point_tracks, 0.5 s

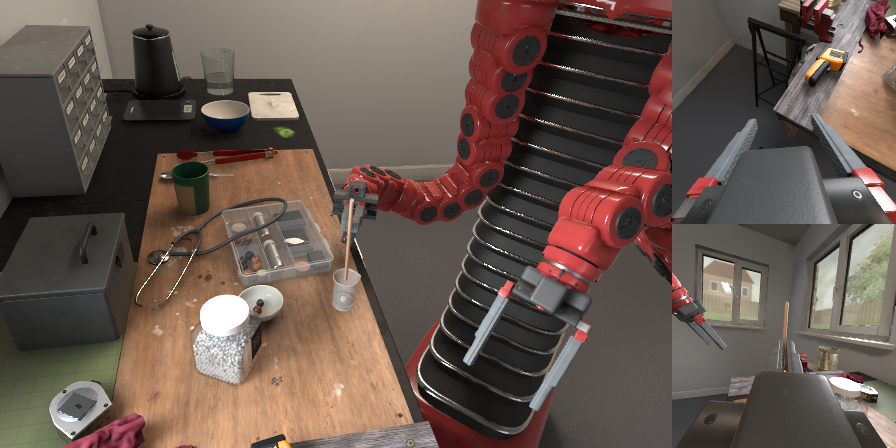R 23 1 773, -11 32 -94, -99 -13 7, 4. L 211 192 603, -49 87 5, -73 -44 53, 80. Camera 1489, 7 -81 -58
0: (354.6, 203.0, 0.886)
1: (357.1, 224.8, 0.772)
2: (342.0, 222.8, 0.773)
10: (552.0, 293.7, 0.597)
11: (468.3, 352.9, 0.629)
12: (541.0, 401.3, 0.576)

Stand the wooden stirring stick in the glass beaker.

0: (352.7, 222.3, 0.921)
1: (353.5, 245.6, 0.807)
2: (341.7, 244.0, 0.809)
10: (551.7, 293.6, 0.597)
11: (468.0, 352.8, 0.629)
12: (540.7, 401.2, 0.576)
